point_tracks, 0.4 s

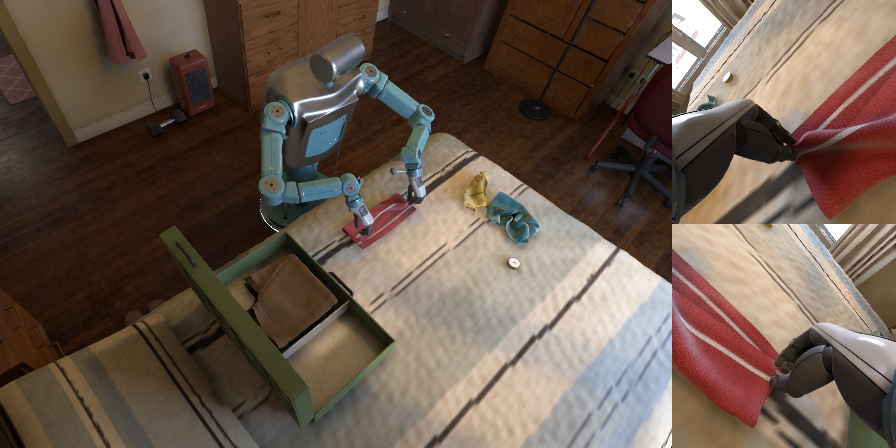R 97 15 1699, -18 51 84, 71 66 -25, 15, tips 15 32 124, 21 62 125, 4 61 125. L 325 -101 1839, -17 50 85, -63 -72 29, 0, tips 13 -38 126, 22 -53 126, 3 -52 126. Base. Camera 1409, 7 -61 -79
0: (366.4, 210.8, 1.598)
1: (356.0, 224.0, 1.703)
2: (362.2, 229.7, 1.695)
3: (0.015, 0.032, 0.124)
4: (0.021, 0.062, 0.125)
5: (0.004, 0.061, 0.125)
10: (419.3, 184.0, 1.737)
11: (408.2, 198.3, 1.842)
12: (411.4, 201.5, 1.836)
13: (0.013, -0.038, 0.126)
14: (0.022, -0.053, 0.126)
15: (0.003, -0.052, 0.126)
base: (0.000, 0.000, 0.000)

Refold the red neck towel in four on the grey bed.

0: (364.6, 204.0, 1.604)
1: (356.7, 220.5, 1.706)
2: (363.8, 225.4, 1.694)
3: (0.015, 0.031, 0.124)
4: (0.021, 0.062, 0.126)
5: (0.004, 0.062, 0.125)
10: (420.2, 186.7, 1.745)
11: (409.4, 201.3, 1.849)
12: (412.6, 204.4, 1.843)
13: (0.016, -0.053, 0.122)
14: (0.021, -0.046, 0.124)
15: (0.004, -0.046, 0.124)
base: (0.000, 0.000, 0.001)
